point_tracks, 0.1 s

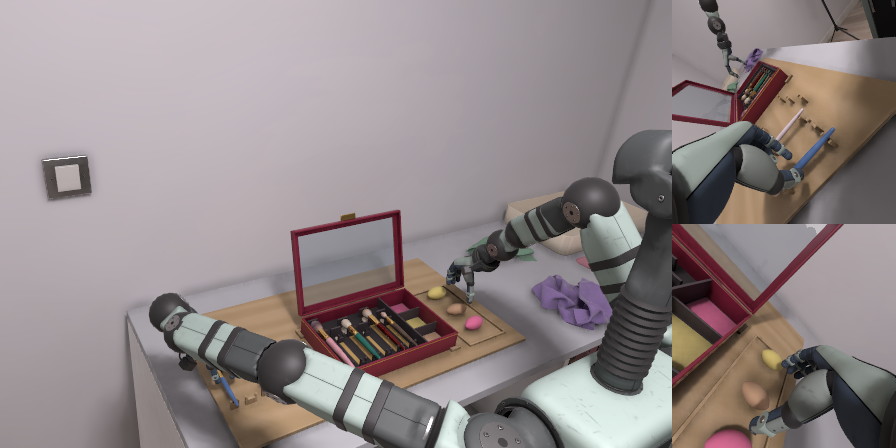R 307 163 1390, -8 89 44, -37 -44 82, 72, tips 13 -3 105, 18 81 105, 3 81 105, -10 83 102. L -219 301 1110, -8 89 45, -85 18 -50, 7, tips 13 -25 105, 13 -54 106, 5 -36 63, -8 -34 55. Base. Camera 1670, 8 -89 -45
0: (467.6, 246.3, 1.336)
1: (469.3, 298.8, 1.352)
2: (448.8, 278.9, 1.427)
3: (0.013, -0.003, 0.105)
4: (0.018, 0.081, 0.105)
5: (0.003, 0.081, 0.105)
6: (-0.010, 0.083, 0.102)
10: (223.7, 326.4, 1.055)
11: (217.8, 377.3, 1.103)
12: (230.9, 373.0, 1.117)
13: (0.013, -0.025, 0.105)
14: (0.013, -0.054, 0.106)
15: (0.005, -0.036, 0.063)
16: (-0.008, -0.034, 0.055)
base: (0.000, 0.000, 0.000)

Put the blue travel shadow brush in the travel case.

0: (467.6, 246.3, 1.336)
1: (469.3, 298.8, 1.352)
2: (448.7, 278.9, 1.427)
3: (0.013, -0.003, 0.104)
4: (0.018, 0.082, 0.105)
6: (-0.010, 0.082, 0.102)
10: (223.6, 331.0, 1.059)
11: (217.5, 381.5, 1.107)
12: (230.7, 377.1, 1.121)
14: (0.012, -0.054, 0.106)
